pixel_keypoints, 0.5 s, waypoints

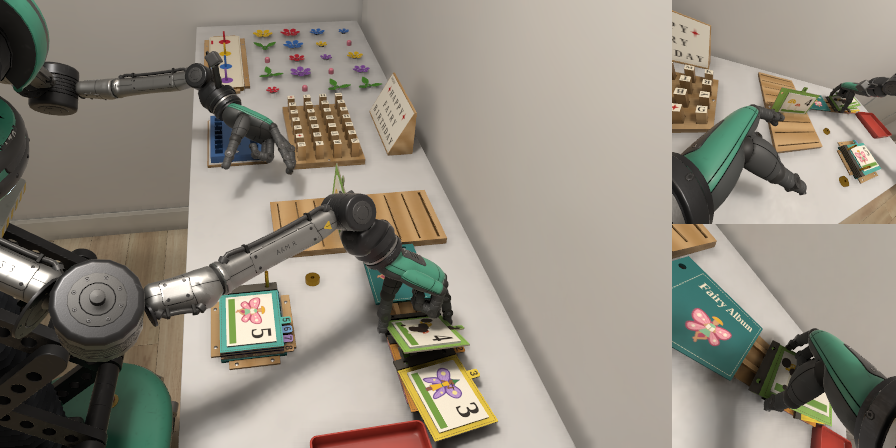R 120 146 925, 2 91 41, 99 -9 14, 59, tips 15 -3 125, 16 97 126, 6 45 62, -10 43 56, -22 41 51. L -146 -111 1153, 6 92 -38, -98 -2 -20, 96, tips 15 12 123, 24 -106 124, 6 -106 125, -10 -41 66, -22 -40 59. Base. Camera 719, 2 -78 -62

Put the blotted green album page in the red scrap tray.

R575521530557640501599634499t503544497i502456497m500499501r500500500l501499501 L421329500t500500500i500500500m500500500r500500500l500500500 B500500500
